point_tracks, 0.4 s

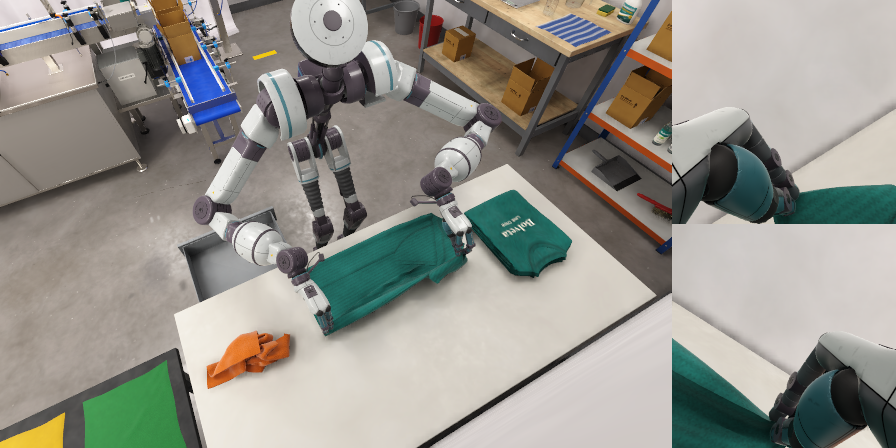R -30 343 1240, 26 86 45, 37 34 -87, 0, tips 21 45 154, 30 61 155, 7 63 154. L 428 91 1267, 26 85 46, -37 -35 86, 0, tips 20 -51 154, 31 -59 154, 5 -64 155. Base. Camera 2094, -5 -59 -81
0: (316.3, 297.0, 1.186)
1: (325.2, 322.4, 1.249)
2: (327.2, 325.8, 1.231)
3: (0.021, 0.045, 0.154)
4: (0.030, 0.061, 0.155)
5: (0.007, 0.063, 0.154)
10: (454.8, 219.6, 1.213)
11: (456.7, 248.1, 1.276)
12: (460.5, 250.4, 1.259)
13: (0.020, -0.051, 0.154)
14: (0.031, -0.059, 0.154)
15: (0.005, -0.064, 0.155)
base: (0.000, 0.000, 0.000)

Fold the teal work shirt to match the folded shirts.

0: (313.5, 290.5, 1.205)
1: (322.7, 316.5, 1.264)
2: (324.6, 319.7, 1.247)
3: (0.026, 0.084, 0.136)
4: (0.028, 0.037, 0.143)
5: (0.007, 0.053, 0.149)
10: (445.6, 212.8, 1.256)
11: (448.6, 241.1, 1.316)
12: (452.2, 243.2, 1.298)
13: (0.026, -0.091, 0.136)
14: (0.028, -0.036, 0.143)
15: (0.007, -0.051, 0.148)
